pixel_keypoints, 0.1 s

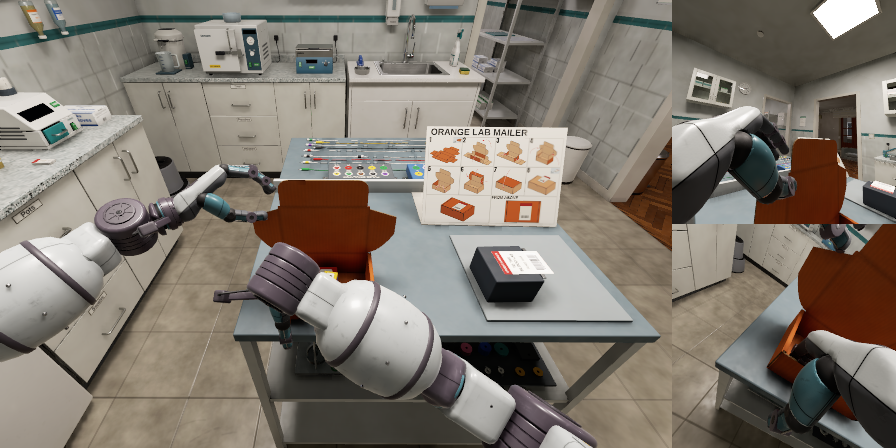R -99 214 664, -1 86 50, 0 -50 86, 70, tips 21 12 153, 30 102 154, 6 104 154. L -158 -50 663, 86 26 43, -20 96 -17, 40, tips 21 -28 153, 30 -88 154, 6 -88 155. Base. Head 0 38. Camera 1456, 0 -79 -62

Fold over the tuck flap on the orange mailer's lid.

R449584510451675501457624510t500500500i500506501m500499501 L382436514436479513442445511t500500500i500501500 B500500500
